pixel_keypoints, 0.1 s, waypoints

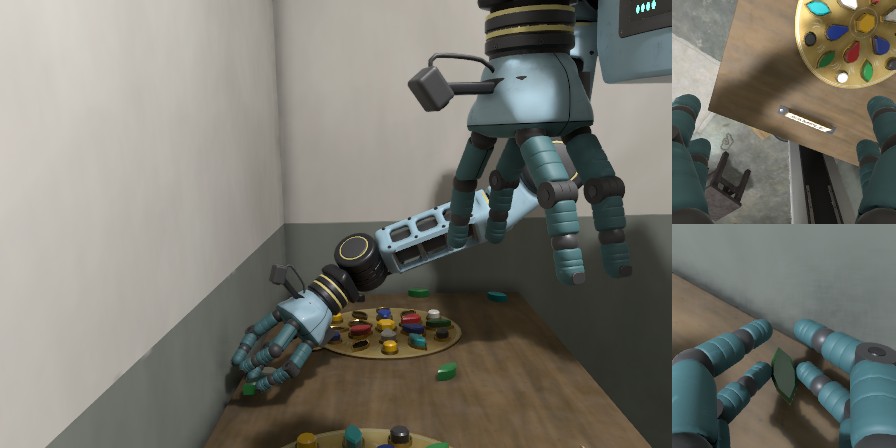R -116 202 805, -70 65 -29, -47 -11 88, 14, tips 19 -15 131, 19 15 131, -19 17 132, -19 -17 132. L 140 14 428, 4 99 16, -33 -13 93, 112, tips 19 66 131, 19 -66 131, -19 -66 131, -19 66 131. Base. Camera 374, -4 -99 -15

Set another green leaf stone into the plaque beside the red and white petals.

R488602519433695518424683523t500500500i500501500m500498499r500502499 L690279501638507501754552501 B500500500
